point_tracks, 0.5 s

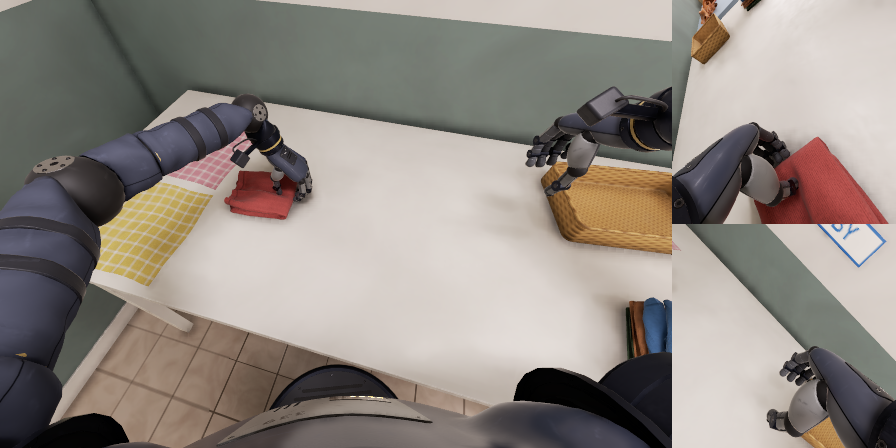R 344 -84 444, 0 57 82, 4 -82 57, 51, tips 15 14 124, 21 79 125, 4 79 125, -12 80 121, -28 82 109. L -125 -80 704, -24 52 82, -95 -29 -10, 30, tips 15 -24 125, 21 -69 125, 4 -70 125, -13 -70 121, -27 -72 109. Base. Head -5 55. Camera 559, 0 -57 -82
0: (602.1, 105.0, 0.346)
1: (551.8, 188.4, 0.424)
2: (534.6, 158.1, 0.464)
3: (0.015, 0.014, 0.124)
4: (0.021, 0.079, 0.125)
5: (0.004, 0.079, 0.125)
6: (-0.012, 0.080, 0.121)
7: (-0.028, 0.082, 0.109)
10: (292.3, 160.1, 0.605)
11: (278.0, 189.8, 0.701)
12: (296.5, 195.5, 0.706)
13: (0.015, -0.024, 0.125)
14: (0.021, -0.069, 0.125)
15: (0.004, -0.070, 0.125)
16: (-0.013, -0.070, 0.121)
17: (-0.027, -0.072, 0.109)
base: (0.000, 0.000, 0.000)
head: (-0.086, 0.959)

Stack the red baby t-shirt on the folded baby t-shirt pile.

0: (602.1, 105.0, 0.346)
1: (551.9, 188.5, 0.424)
2: (534.6, 158.1, 0.465)
5: (0.004, 0.080, 0.125)
10: (292.8, 162.4, 0.611)
11: (279.8, 191.8, 0.708)
12: (295.8, 196.8, 0.712)
13: (0.015, -0.030, 0.125)
14: (0.021, -0.065, 0.125)
15: (0.004, -0.066, 0.125)
16: (-0.013, -0.066, 0.121)
17: (-0.027, -0.067, 0.109)
head: (-0.088, 0.959)
